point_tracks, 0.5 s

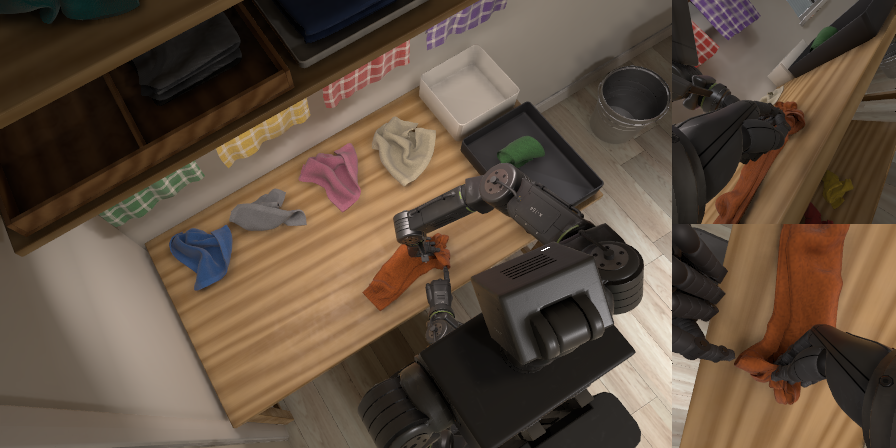R 278 76 1506, 84 11 54, -53 38 75, 0, tips 13 32 106, 17 44 106, 3 42 107, -10 39 103, -24 40 91. L 289 176 1465, 9 -1 100, 2 100 1, 0, tips 28 -66 80, 24 -92 102, 5 -33 54, -8 -31 50, -18 -31 46. Base. Camera 2288, -10 -36 -93
0: (400.6, 246.4, 1.441)
1: (435.7, 248.7, 1.499)
2: (430.9, 251.2, 1.514)
3: (0.013, 0.032, 0.106)
4: (0.017, 0.044, 0.106)
5: (0.003, 0.042, 0.107)
6: (-0.010, 0.039, 0.103)
7: (-0.024, 0.040, 0.091)
10: (445.3, 293.4, 1.346)
11: (440.4, 290.8, 1.465)
12: (440.2, 283.6, 1.465)
13: (0.028, -0.066, 0.080)
14: (0.024, -0.092, 0.102)
15: (0.005, -0.033, 0.054)
16: (-0.008, -0.031, 0.050)
17: (-0.018, -0.031, 0.046)
base: (0.000, 0.000, 0.000)

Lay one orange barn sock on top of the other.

0: (395.2, 251.1, 1.439)
1: (428.6, 251.3, 1.504)
2: (423.7, 254.1, 1.518)
3: (0.014, 0.055, 0.098)
4: (0.017, 0.031, 0.101)
5: (0.003, 0.034, 0.103)
6: (-0.010, 0.039, 0.102)
7: (-0.023, 0.040, 0.091)
10: (443.2, 291.9, 1.351)
11: (437.8, 289.6, 1.470)
12: (437.3, 282.3, 1.470)
16: (-0.008, -0.031, 0.049)
17: (-0.018, -0.031, 0.047)
